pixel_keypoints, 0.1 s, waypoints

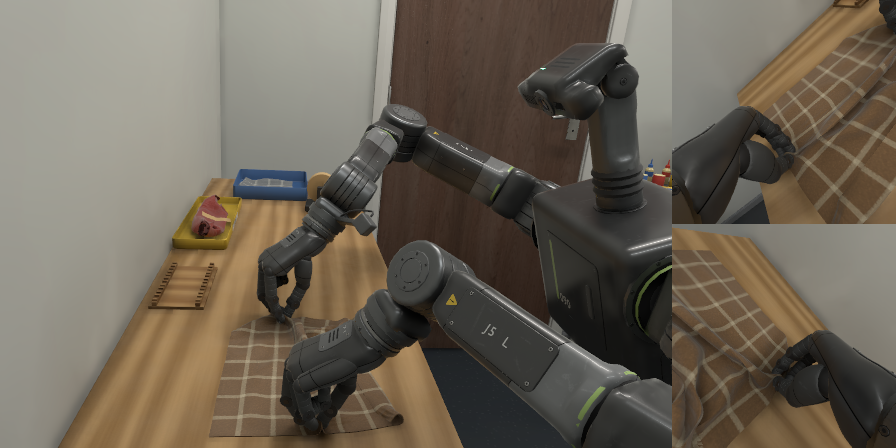R -84 141 863, -8 95 29, -91 5 -41, 0, tips 17 42 123, 24 53 125, 4 46 122, -10 43 56, -22 42 51. L -21 225 630, -8 93 36, 100 9 -3, 0, tips 15 -41 123, 22 -53 125, 8 -51 124, -10 -43 56, -22 -42 51. Base. Camera 1231, 6 -95 -32

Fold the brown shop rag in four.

R451524500t498492499i499509500m502514501r500497506l501499504 L488656499489789499472787499t504476489i498514494m497510495r501500500l501500500 B500501500
